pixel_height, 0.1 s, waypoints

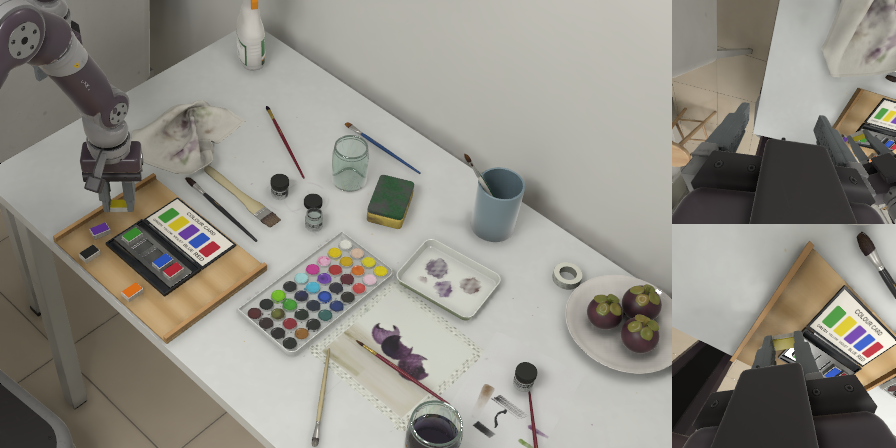R -317 1330 1233, 0 100 0, 100 0 6, 29. L -432 1238 1427, 0 100 0, 78 0 -62, 94. Base. Camera 1385, 3 74 67, 100 -4 0

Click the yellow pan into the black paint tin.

R136223059500429500471 L062084147500500500500
